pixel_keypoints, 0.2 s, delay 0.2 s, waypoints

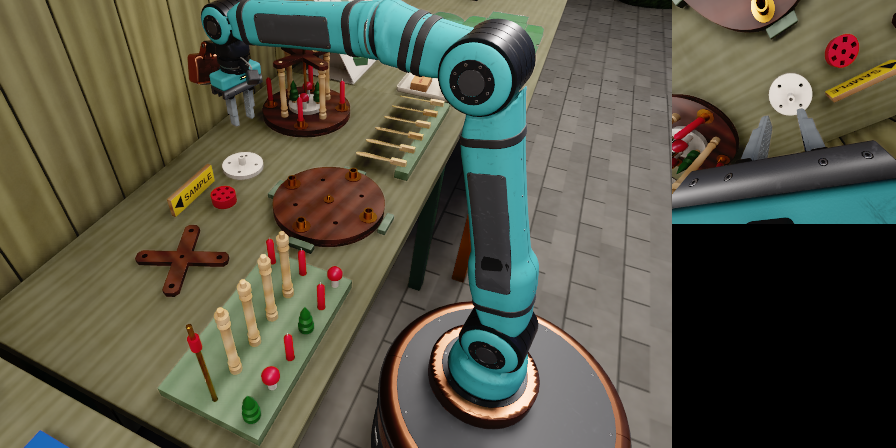R -222 -256 1139, 0 73 69, -65 52 -55, 36. Camera 742, 0 -73 -68

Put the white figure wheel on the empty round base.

R397323556412379551395394552
